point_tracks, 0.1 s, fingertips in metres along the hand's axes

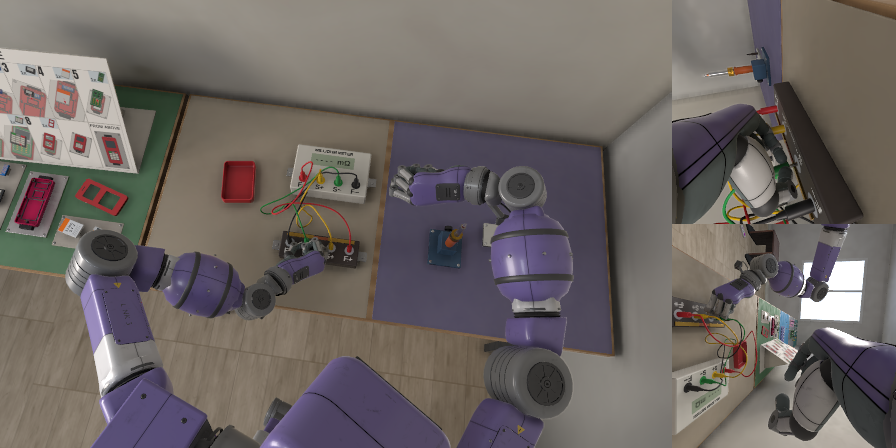R 135 -97 863, -38 -48 79, -91 36 -22, 10, tips 18 29 106, 17 65 108, 6 43 74, -10 40 66. L -65 40 1070, -2 -66 75, -100 1 -1, 2, tips 18 -34 108, 18 -55 109, 7 -45 62, -10 -43 56. Base. Camera 1068, 1 -33 -94
0: (440.6, 200.1, 0.769)
1: (412.0, 169.8, 0.867)
2: (398.4, 175.1, 0.860)
3 thumb: (0.018, 0.029, 0.106)
4 index: (0.017, 0.065, 0.108)
5 middle: (0.006, 0.043, 0.074)
6 ring: (-0.010, 0.040, 0.066)
10: (306.3, 277.6, 0.980)
11: (303.2, 240.0, 1.070)
12: (312.3, 239.9, 1.071)
13 thumb: (0.018, -0.034, 0.108)
14 index: (0.018, -0.055, 0.109)
15 middle: (0.007, -0.045, 0.062)
16 ring: (-0.010, -0.043, 0.056)
base: (0.000, 0.000, 0.000)

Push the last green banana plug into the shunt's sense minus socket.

0: (440.8, 200.1, 0.769)
1: (412.1, 169.8, 0.867)
2: (398.5, 175.1, 0.860)
5 middle: (0.006, 0.043, 0.073)
6 ring: (-0.010, 0.041, 0.065)
10: (306.6, 277.6, 0.980)
11: (303.7, 239.9, 1.071)
12: (312.2, 239.8, 1.071)
13 thumb: (0.020, -0.043, 0.102)
14 index: (0.020, -0.046, 0.103)
